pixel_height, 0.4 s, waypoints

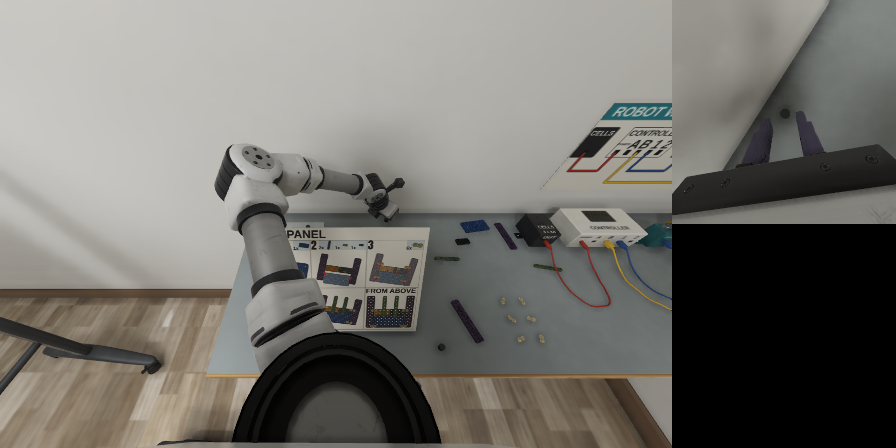R 179 630 589, 36 86 36, 70 2 -72, 32. Base. Camera 685, 0 76 65, 100 0 0

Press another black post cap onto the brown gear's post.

R386214036500500500500 B500500500
